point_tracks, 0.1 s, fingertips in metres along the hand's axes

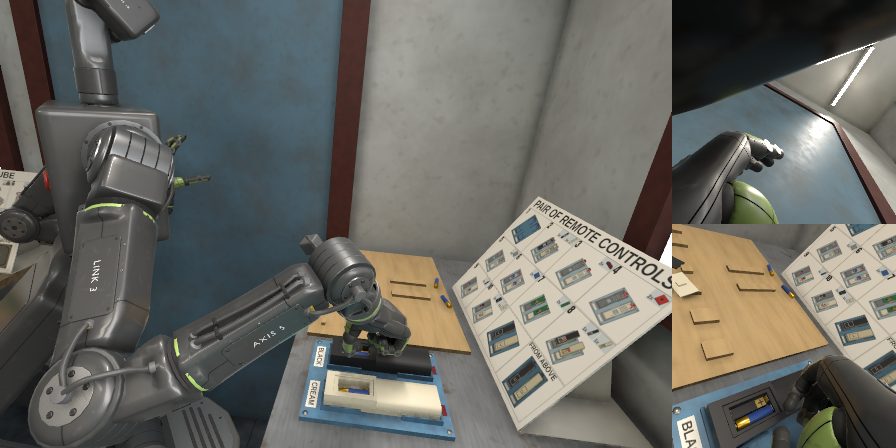R 47 210 569, -20 87 45, 83 -10 55, 6, tips 18 32 106, 18 63 108, 6 43 74, -10 41 66, -22 39 60. L -379 -174 921, 85 -50 13, 43 83 36, 96, tips 15 12 123, 21 -106 124, 4 -106 125, -13 -107 122, -28 -104 102. Base. Camera 435, 8 -94 -33
0: (382.1, 293.0, 0.516)
1: (357.2, 352.4, 0.562)
2: (369.5, 347.6, 0.576)
3 thumb: (0.018, 0.032, 0.106)
4 index: (0.018, 0.063, 0.108)
5 middle: (0.006, 0.043, 0.074)
6 ring: (-0.010, 0.041, 0.066)
7 little: (-0.022, 0.039, 0.060)
10: (151.6, 179.6, 0.906)
11: (205.4, 176.8, 0.942)
12: (180.2, 137.9, 0.901)
13 thumb: (0.015, 0.012, 0.123)
14 index: (0.021, -0.106, 0.124)
15 middle: (0.004, -0.106, 0.125)
16 ring: (-0.013, -0.107, 0.122)
17 little: (-0.028, -0.104, 0.102)
base: (0.000, 0.000, 0.000)

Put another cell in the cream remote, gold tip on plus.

0: (378.5, 295.2, 0.510)
1: (355.9, 353.2, 0.561)
2: (369.8, 349.6, 0.572)
4 index: (0.018, 0.063, 0.107)
7 little: (-0.021, 0.039, 0.060)
10: (151.6, 179.6, 0.906)
11: (205.4, 176.9, 0.942)
12: (180.3, 137.9, 0.901)
